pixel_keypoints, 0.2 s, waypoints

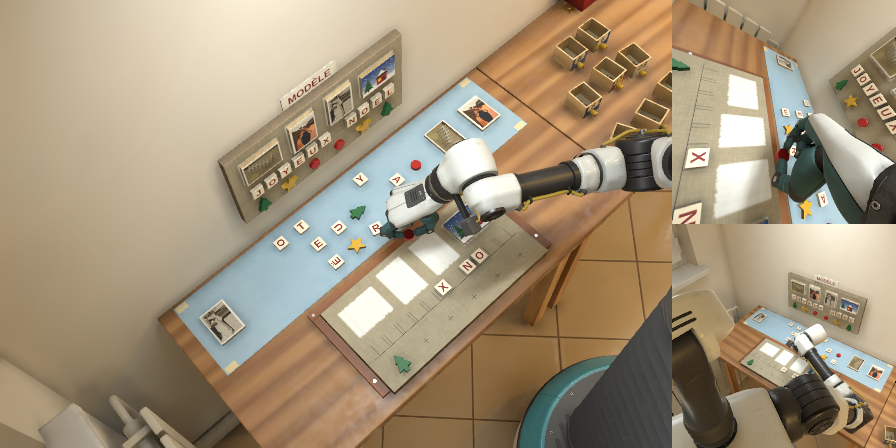R 136 21 1385, 8 46 88, -99 15 1, 8, tips 18 31 106, 18 63 108, 6 45 65, -10 42 58, -22 41 53. Base. Camera 1298, -8 -47 -88

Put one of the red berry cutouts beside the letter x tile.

R589512477592554479582561477t500506498i501494497m500500499r499501498l500500500 B500500500
